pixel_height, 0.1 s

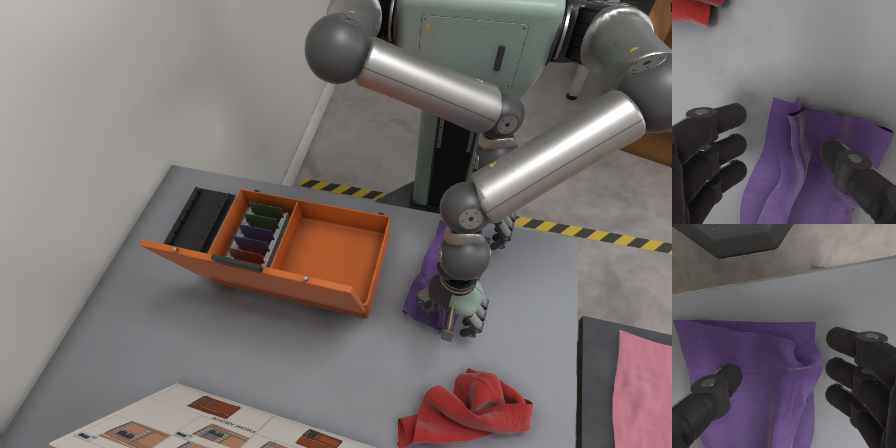R 232 848 531, 4 100 -1, 93 -4 -36, 58, tips 0 -39 145, 23 37 146, 0 37 146, -23 37 146. L 145 850 344, 2 100 0, -93 2 36, 52, tips 0 35 145, 23 -34 147, 0 -34 146, -23 -34 147. Base. Camera 896, -7 83 55, 100 9 0

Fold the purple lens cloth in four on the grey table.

R478225066500497501502t500499500i500501500r500501500 L449310064501497500508t500504500i500496500m500496500r500496500 B500500500
